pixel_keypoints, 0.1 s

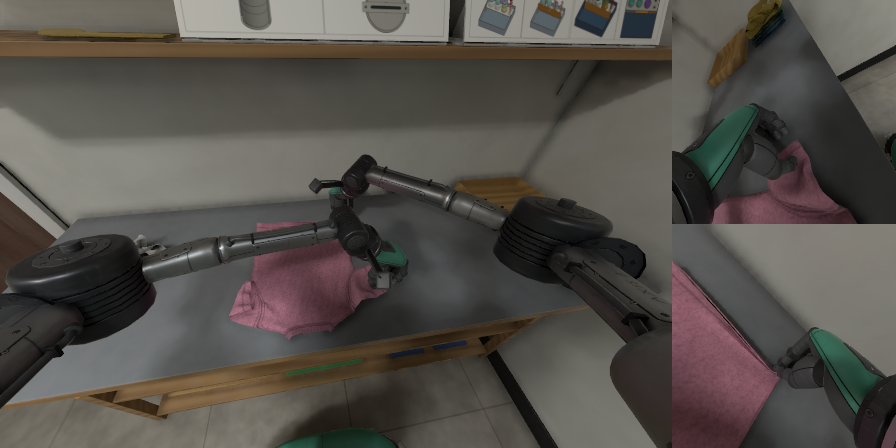R 6 -20 694, 0 79 62, -34 -58 74, 0, tips 12 44 124, 22 46 124, 5 54 126, -13 47 122, -28 48 109. L 115 138 535, -4 74 67, -93 21 -29, 36, tips 15 -22 124, 21 -72 125, 4 -72 125, -13 -72 122, -27 -75 109. Base. Head -9 34. Camera 1281, 2 -73 -68

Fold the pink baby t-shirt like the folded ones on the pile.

R501437500t507534480i497482491m500487494r500500500l500501500 L558536505534592502557580506t500501500i500500500m500500500r500500500l500500500 B500500500 E499500
